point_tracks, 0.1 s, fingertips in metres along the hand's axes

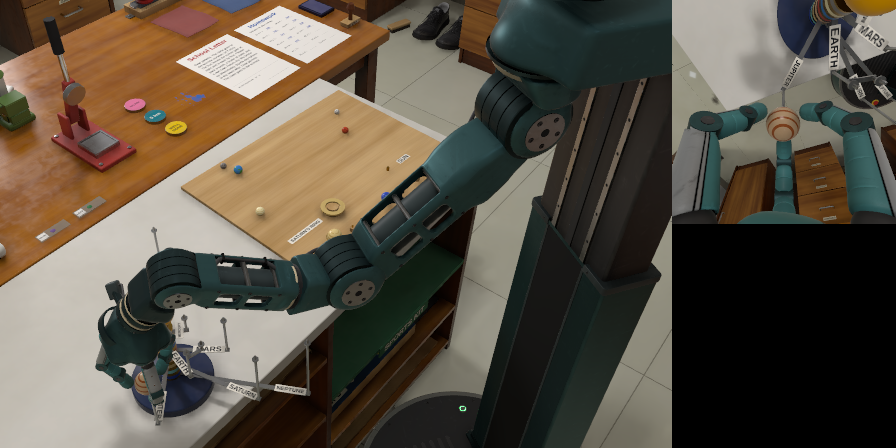R -288 239 1148, -2 73 69, 100 1 1, 41, tips 0 -29 152, 24 14 152, -25 14 152. Base. Camera 1167, 2 -73 -69
0: (133.2, 330.2, 1.066)
1: (126.4, 379.6, 1.148)
2: (166.4, 380.0, 1.148)
3 thumb: (0.000, -0.029, 0.152)
4 index: (0.024, 0.014, 0.152)
5 middle: (-0.025, 0.014, 0.152)
base: (0.000, 0.000, 0.000)

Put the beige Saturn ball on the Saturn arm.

0: (133.2, 330.2, 1.066)
1: (125.3, 379.6, 1.148)
2: (167.4, 380.0, 1.148)
3 thumb: (0.000, -0.030, 0.152)
4 index: (0.026, 0.015, 0.152)
5 middle: (-0.026, 0.015, 0.152)
